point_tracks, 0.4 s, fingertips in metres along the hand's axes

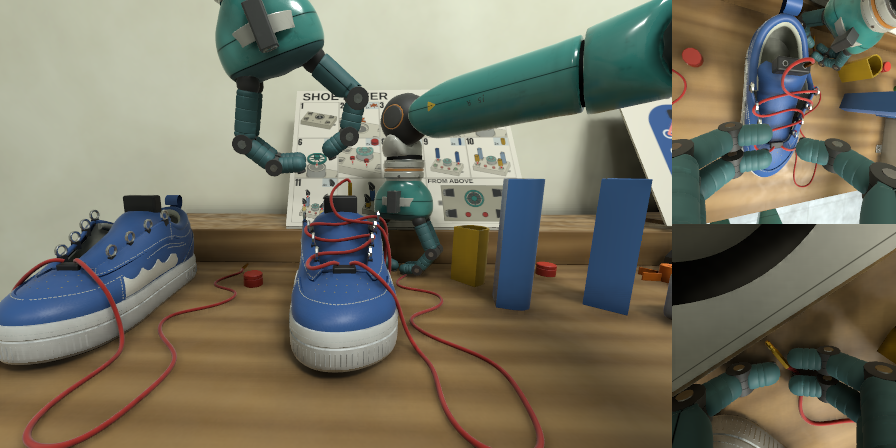R 103 78 470, 0 99 17, 84 9 -53, 6, tips 0 -12 129, 12 11 130, -12 11 128. L -19 -60 294, 34 85 40, 94 -34 -7, 18, tips 0 18 130, 12 -17 131, -12 -17 131. Base. Head 0 10. Camera 157, 0 -98 -17
0: (401.8, 196.6, 0.450)
1: (391.5, 270.0, 0.477)
2: (406.8, 272.8, 0.463)
3 thumb: (0.000, -0.012, 0.129)
4 index: (0.012, 0.011, 0.130)
5 middle: (-0.012, 0.011, 0.128)
10: (264.8, 29.6, 0.246)
11: (334.3, 156.5, 0.292)
12: (298.8, 169.9, 0.295)
13 thumb: (0.000, 0.018, 0.130)
14 index: (0.012, -0.017, 0.131)
15 middle: (-0.012, -0.017, 0.131)
base: (0.000, 0.000, 0.000)
head: (0.000, 0.175)

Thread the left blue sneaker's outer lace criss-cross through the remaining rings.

0: (400.6, 200.1, 0.451)
1: (391.8, 273.4, 0.477)
2: (404.2, 275.8, 0.466)
3 thumb: (0.000, -0.008, 0.129)
4 index: (0.012, 0.006, 0.130)
5 middle: (-0.012, 0.013, 0.131)
10: (265.4, 30.4, 0.247)
11: (334.0, 156.9, 0.294)
12: (298.6, 170.1, 0.296)
14 index: (0.012, -0.017, 0.130)
15 middle: (-0.012, -0.017, 0.130)
head: (0.002, 0.175)
